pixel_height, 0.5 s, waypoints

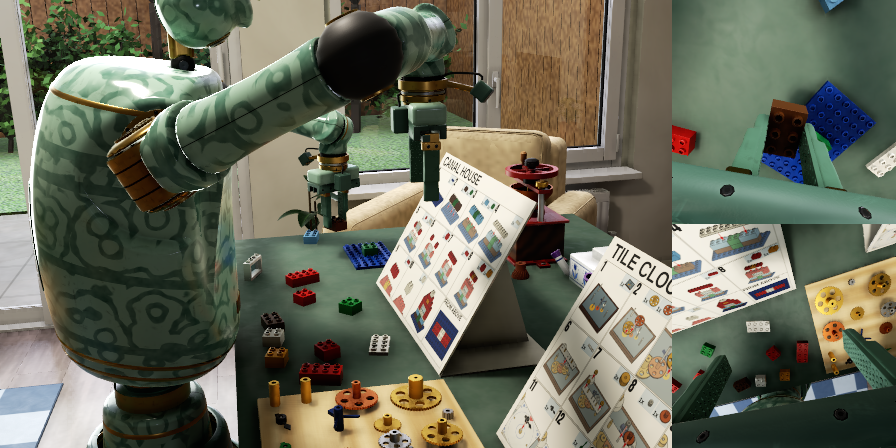R 118 261 1112, 0 100 0, 7 0 -100, 110. L -21 473 1683, -1 100 1, 81 1 58, 30. Base. Camera 560, -1 27 96, 100 4 0

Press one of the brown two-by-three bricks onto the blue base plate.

R422182300500500500500 L334219087500500500470 B454582401
